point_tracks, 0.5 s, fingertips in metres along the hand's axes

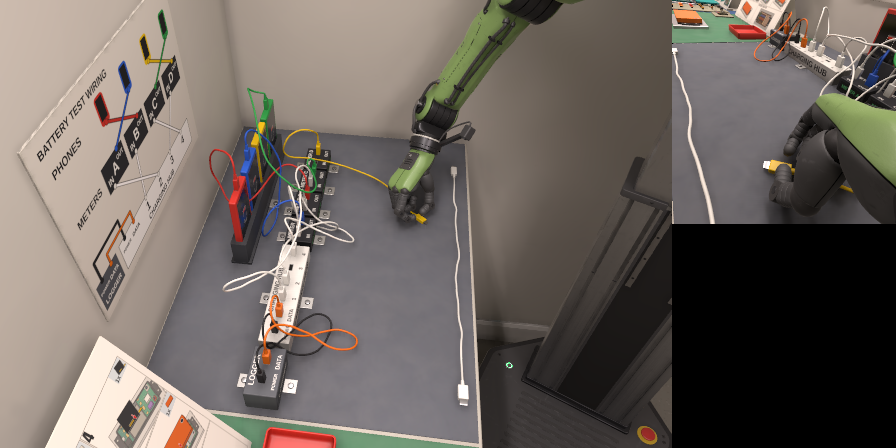R 168 -9 1137, 21 90 39, -81 38 -45, 4, tips 17 33 106, 18 61 107, 7 44 75, -10 40 66. Base. Camera 824, 0 -69 -73
0: (407.8, 163.5, 1.089)
1: (421.3, 216.2, 1.142)
2: (412.5, 220.7, 1.131)
3 thumb: (0.017, 0.033, 0.106)
4 index: (0.018, 0.061, 0.107)
5 middle: (0.007, 0.044, 0.075)
6 ring: (-0.010, 0.040, 0.066)
base: (0.000, 0.000, 0.000)

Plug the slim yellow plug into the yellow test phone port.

0: (405.9, 166.6, 1.094)
1: (421.9, 217.6, 1.149)
2: (410.0, 223.4, 1.138)
3 thumb: (0.017, 0.029, 0.107)
4 index: (0.017, 0.062, 0.107)
6 ring: (-0.010, 0.041, 0.067)
